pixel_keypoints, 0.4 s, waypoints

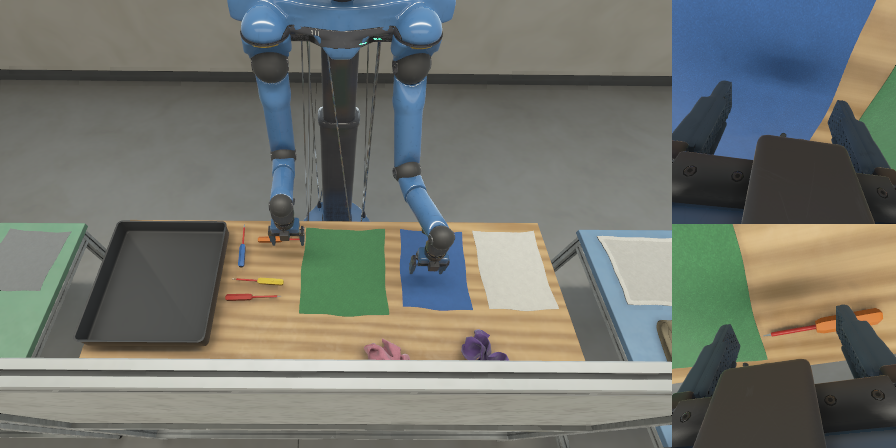R -176 62 1345, -1 54 84, -100 -1 -1, 94. L 322 163 1311, -1 54 84, -100 -1 -1, 94. Base. Camera 1278, 1 -54 -84

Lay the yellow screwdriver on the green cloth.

R449505519 L594549521 B500500500
